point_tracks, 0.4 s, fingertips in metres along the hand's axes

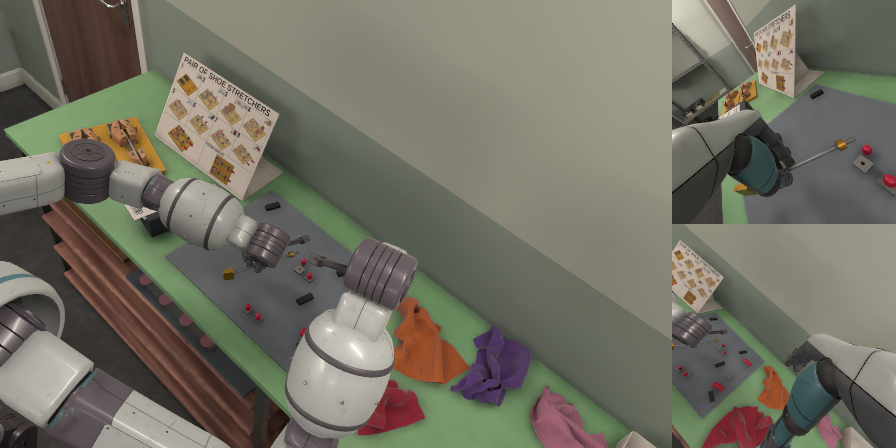R 68 135 1034, -13 66 74, 46 -62 64, 119, tips 21 -14 152, 30 130 154, 6 130 155. L -214 106 1520, -8 65 76, 53 67 -52, 2, tips 21 -46 153, 34 -67 155, 8 -69 154. Base. Camera 1303, 13 -66 -74
0: (385.0, 256.1, 0.946)
1: (355.9, 324.9, 0.990)
2: (387.5, 271.0, 1.079)
3 thumb: (0.021, -0.014, 0.152)
4 index: (0.030, 0.130, 0.154)
5 middle: (0.006, 0.130, 0.155)
10: (253.5, 234.3, 1.429)
11: (256.9, 265.5, 1.514)
12: (253.1, 259.7, 1.526)
13 thumb: (0.021, -0.046, 0.153)
14 index: (0.034, -0.067, 0.155)
15 middle: (0.008, -0.069, 0.154)
base: (0.000, 0.000, 0.000)

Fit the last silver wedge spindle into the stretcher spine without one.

0: (384.8, 256.2, 0.946)
1: (355.8, 325.0, 0.990)
2: (387.4, 271.1, 1.079)
10: (254.0, 221.7, 1.394)
11: (257.1, 254.1, 1.479)
12: (253.6, 248.7, 1.490)
13 thumb: (0.023, -0.067, 0.145)
14 index: (0.031, -0.057, 0.151)
15 middle: (0.008, -0.060, 0.150)
